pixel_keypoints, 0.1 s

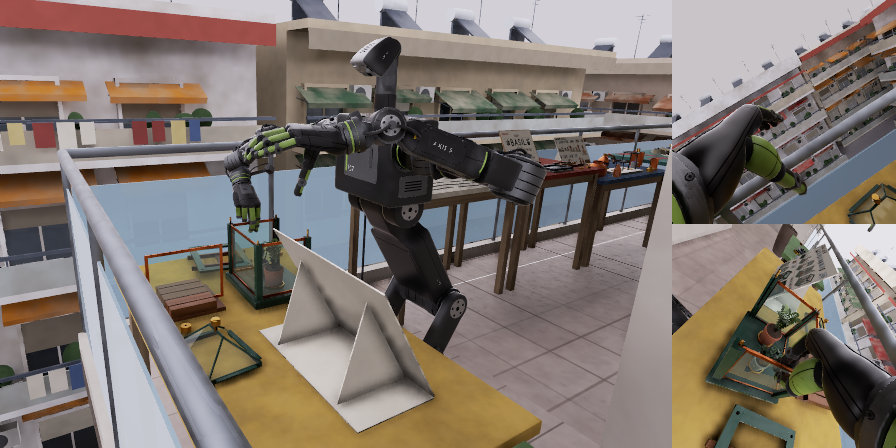R -257 12 1469, 0 97 23, 42 21 -88, 0, tips 15 38 124, 23 48 125, 6 51 124, -10 43 56, -22 42 51. L -113 -94 875, -64 74 19, 72 51 46, 96, tips 15 12 123, 21 -106 124, 4 -106 125, -13 -107 122, -28 -104 102. Base. Camera 609, 3 -96 -29

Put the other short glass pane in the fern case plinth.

R415448500416504500418507500t500499500i500501500m500501500r500500500l500500500 L479347500 B500500500
